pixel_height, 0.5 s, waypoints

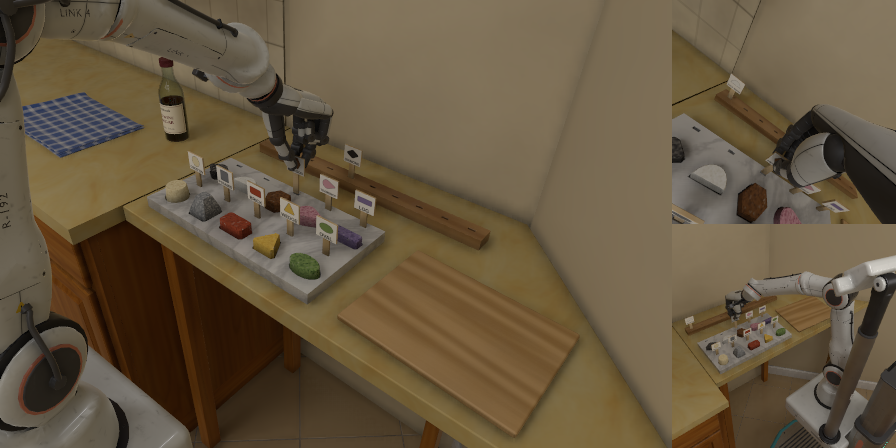R -62 497 910, 7 100 6, 60 -9 80, 0, tips 22 57 176, 33 78 178, 9 77 178, -14 60 80, -31 60 73. Base. Camera 604, 2 58 81, 100 -4 0

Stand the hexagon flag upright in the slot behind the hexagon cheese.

R295164094500500500500t500505499i499498499m500498498r500500500l501500500 B500500500
